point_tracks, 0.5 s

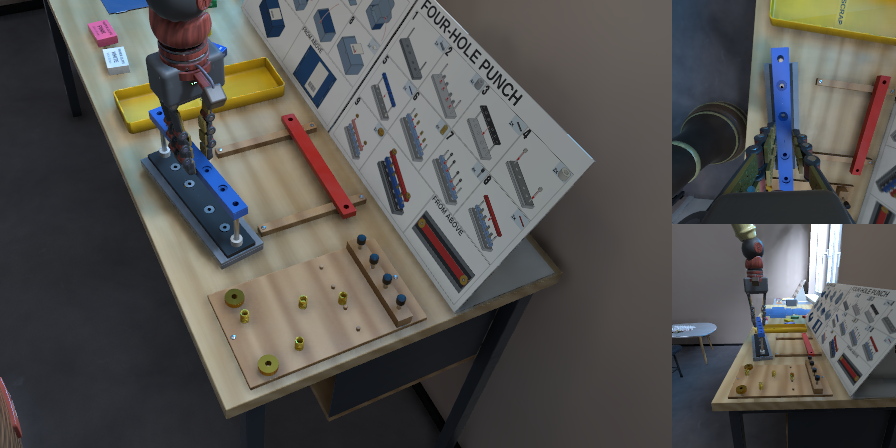R -210 -108 1063, -7 63 77, 80 -42 43, 23. Camera 869, 9 -65 -76
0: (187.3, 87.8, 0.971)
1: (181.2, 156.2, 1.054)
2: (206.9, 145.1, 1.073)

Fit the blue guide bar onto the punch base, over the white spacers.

0: (184.2, 92.7, 0.974)
1: (183.8, 158.8, 1.061)
2: (203.4, 149.8, 1.075)
